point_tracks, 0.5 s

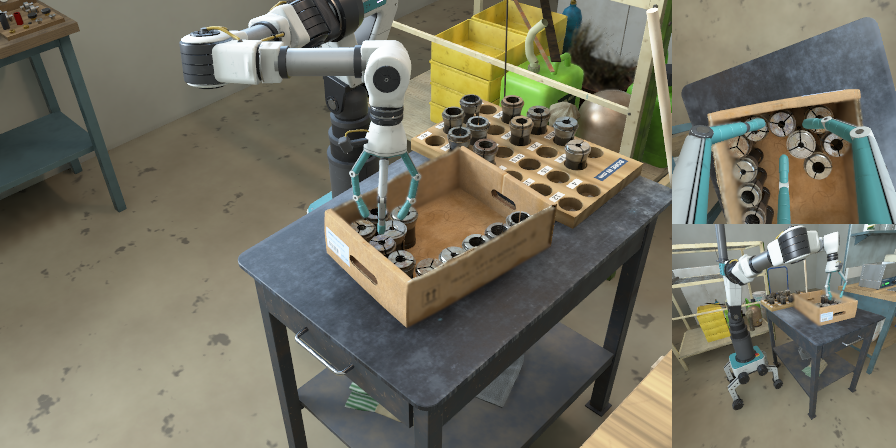R 91 -12 1358, 0 86 50, 11 -50 86, 65, tips 0 -40 199, 33 20 199, -34 19 199. Base. Camera 1771, -8 -78 -62
0: (383.9, 161.0, 1.297)
1: (380.6, 228.2, 1.321)
2: (383.0, 206.5, 1.394)
3: (0.000, -0.040, 0.199)
4: (0.033, 0.020, 0.199)
5: (-0.034, 0.019, 0.199)
base: (0.000, 0.000, 0.000)

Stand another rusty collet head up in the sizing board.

0: (381.9, 169.9, 1.297)
1: (378.6, 237.1, 1.320)
2: (380.8, 215.0, 1.394)
4: (0.034, 0.020, 0.199)
5: (-0.034, 0.019, 0.200)
